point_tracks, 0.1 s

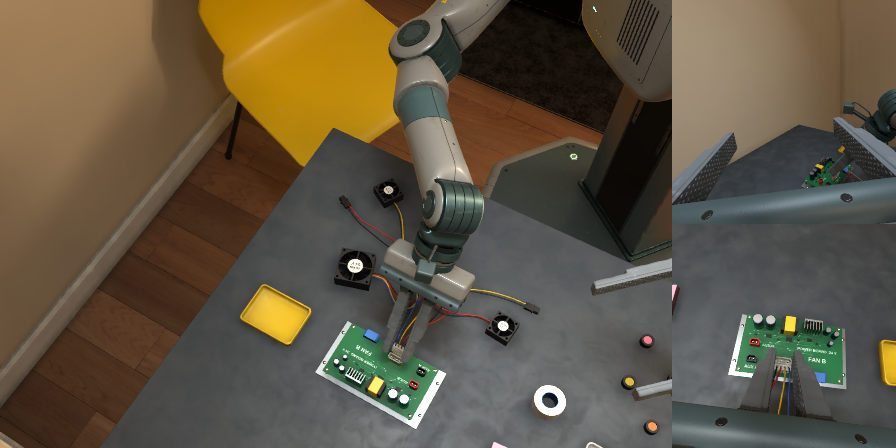R 97 193 1259, -26 83 49, -85 -43 29, 21. L 351 140 993, -97 24 -1, -21 -86 46, 128. Camera 1248, -4 -50 -86
0: (421.4, 285.4, 1.201)
1: (409.1, 353.2, 1.253)
2: (385.8, 340.5, 1.265)
10: (716.5, 313.8, 0.993)
11: (599.7, 282.8, 1.027)
12: (645.0, 394.9, 0.959)

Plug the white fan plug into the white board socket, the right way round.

0: (420.9, 286.3, 1.201)
1: (407.2, 354.9, 1.251)
2: (385.0, 342.8, 1.262)
10: (716.5, 313.8, 0.994)
11: (599.8, 282.8, 1.027)
12: (645.1, 394.8, 0.959)
